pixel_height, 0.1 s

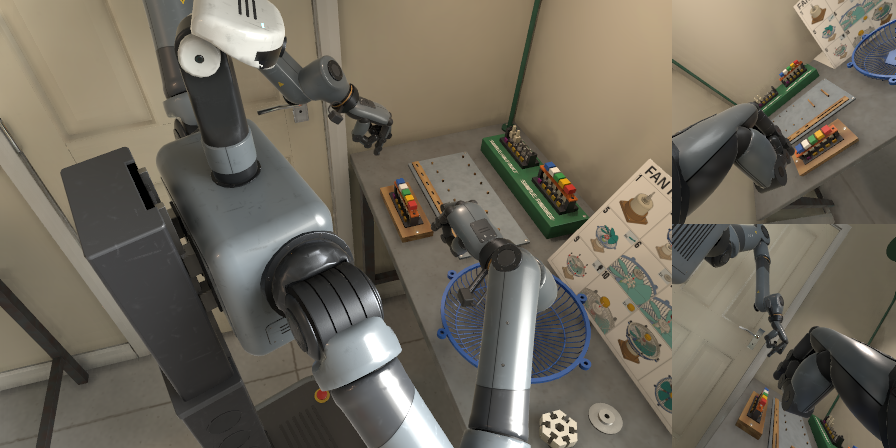R 150 681 638, -33 69 64, -23 -72 66, 0, tips 23 44 81, 24 48 124, 6 44 75, -13 40 67. L 44 698 913, 0 100 0, -97 0 -22, 0, tips 24 -44 80, 24 -48 124, 6 -44 75, -13 -40 67. Base. Camera 897, -5 72 69, 100 7 0

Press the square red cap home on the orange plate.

R439226216t500501500i500500500m500500500r500500500 L375148199500500500500t499499505i500494502m500500502r500501500 B500500500
